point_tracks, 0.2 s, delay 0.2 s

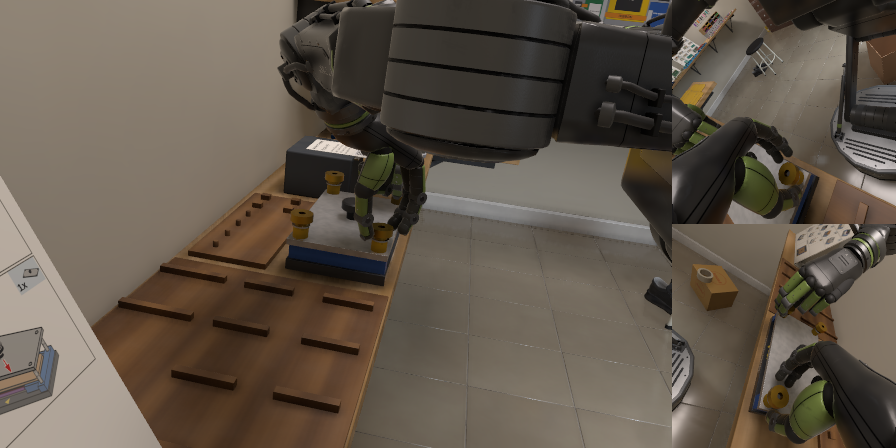R 89 -58 894, -9 93 35, -44 28 -86, 36, tips 15 21 124, 24 72 126, 6 72 126, -10 40 66, -22 40 59. L 56 1 726, -10 93 36, -76 16 -63, 35, tips 15 -22 124, 24 -72 125, 6 -72 125, -10 -41 64, -22 -39 58. Base. Camera 327, 10 -93 -35
0: (408.2, 98.6, 0.852)
1: (404.1, 178.4, 0.918)
2: (390.3, 187.1, 0.870)
3: (0.015, 0.021, 0.124)
4: (0.024, 0.072, 0.126)
5: (0.006, 0.072, 0.126)
6: (-0.010, 0.040, 0.066)
7: (-0.022, 0.040, 0.059)
10: (396.6, 121.9, 0.683)
11: (365.8, 227.8, 0.709)
12: (399.6, 220.0, 0.743)
13: (0.015, -0.022, 0.124)
14: (0.024, -0.072, 0.125)
15: (0.006, -0.072, 0.125)
16: (-0.010, -0.041, 0.064)
17: (-0.022, -0.039, 0.058)
base: (0.000, 0.000, 0.000)

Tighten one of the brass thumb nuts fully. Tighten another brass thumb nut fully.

0: (401.1, 84.9, 0.848)
1: (397.5, 166.0, 0.914)
2: (383.3, 174.1, 0.866)
4: (0.024, 0.072, 0.125)
6: (-0.010, 0.041, 0.065)
7: (-0.021, 0.040, 0.059)
10: (395.5, 105.9, 0.678)
11: (366.5, 214.0, 0.701)
12: (396.9, 205.3, 0.740)
13: (0.014, -0.021, 0.124)
14: (0.023, -0.073, 0.125)
16: (-0.010, -0.040, 0.065)
17: (-0.021, -0.039, 0.059)
